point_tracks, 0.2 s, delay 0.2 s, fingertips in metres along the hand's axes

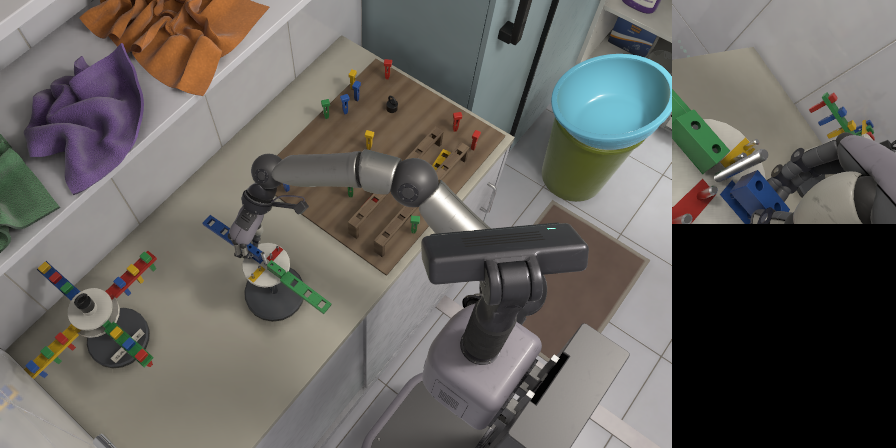R -184 53 1459, -1 47 88, -61 70 -38, 10, tips 14 27 105, 21 50 105, 9 50 105, -8 37 47. Base. Camera 2282, -4 -47 -88
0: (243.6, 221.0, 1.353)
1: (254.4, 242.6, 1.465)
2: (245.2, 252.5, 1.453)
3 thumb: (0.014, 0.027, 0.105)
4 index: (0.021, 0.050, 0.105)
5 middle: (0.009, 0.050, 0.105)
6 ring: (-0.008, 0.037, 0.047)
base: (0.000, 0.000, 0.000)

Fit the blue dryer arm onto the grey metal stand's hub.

0: (244.9, 224.1, 1.366)
1: (254.0, 246.9, 1.475)
2: (248.0, 253.5, 1.468)
3 thumb: (0.015, 0.041, 0.100)
4 index: (0.019, 0.045, 0.103)
5 middle: (0.005, 0.041, 0.101)
6 ring: (-0.008, 0.036, 0.047)
